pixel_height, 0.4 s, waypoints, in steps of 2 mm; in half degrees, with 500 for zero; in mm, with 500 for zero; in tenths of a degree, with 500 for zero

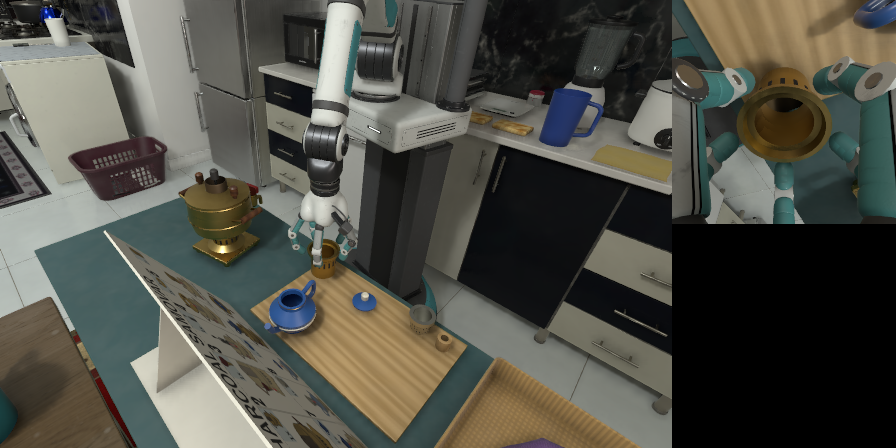R -11 503 623, 0 100 0, -88 0 48, 80, tips 0 -48 147, 45 -15 147, 28 39 146, -28 39 146, -46 -15 147. Base. Camera 1341, 2 57 82, 100 -3 0

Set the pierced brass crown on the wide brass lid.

R323247418500500500475t500511498i488504498m492490498r509488498l513504498 B500500500
